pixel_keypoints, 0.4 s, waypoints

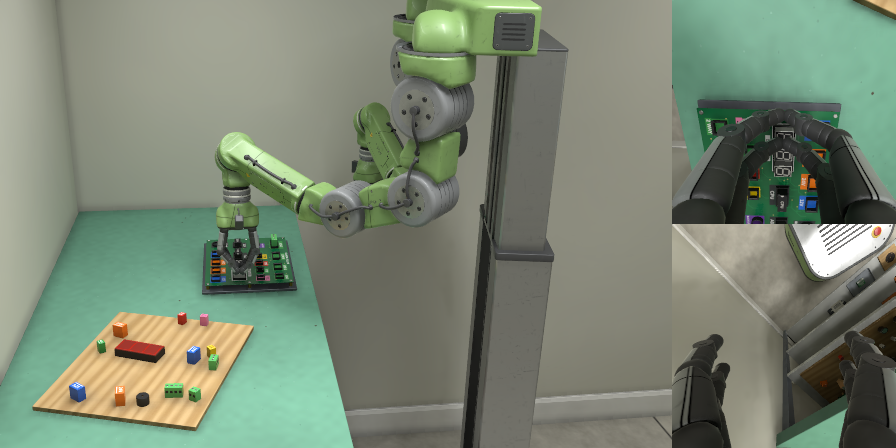R 87 -32 2161, -2 93 36, -54 30 -79, 126, tips 18 -74 147, 18 74 147, -18 74 147, -18 -74 147. L -214 93 1789, 0 96 27, -99 4 -13, 0, tips 18 6 147, 18 -6 147, -18 -7 147, -18 5 147. Base. Camera 805, 2 -93 -37

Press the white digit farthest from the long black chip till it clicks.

L402496501399573501411572501t500497498i500506497m500506498r500495498 B500500500
